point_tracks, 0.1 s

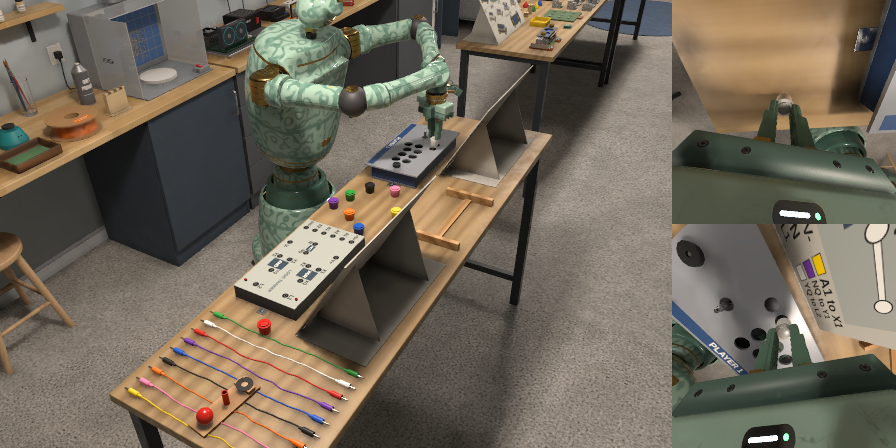R 328 -297 2059, 5 83 56, 67 39 -63, 17. L 356 -404 2338, 4 83 56, -75 40 -53, 17. Base. Camera 1035, -5 -83 -56
0: (435.3, 100.0, 1.992)
1: (429.4, 132.1, 2.071)
2: (438.0, 135.5, 2.047)
10: (430.8, 85.8, 2.270)
11: (426.0, 117.5, 2.328)
12: (432.6, 114.5, 2.348)
base: (0.000, 0.000, 0.000)

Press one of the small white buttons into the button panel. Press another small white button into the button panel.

0: (435.3, 101.8, 1.994)
1: (431.4, 134.6, 2.068)
2: (436.2, 136.4, 2.055)
10: (430.7, 85.8, 2.270)
11: (427.4, 116.9, 2.332)
12: (431.1, 115.2, 2.343)
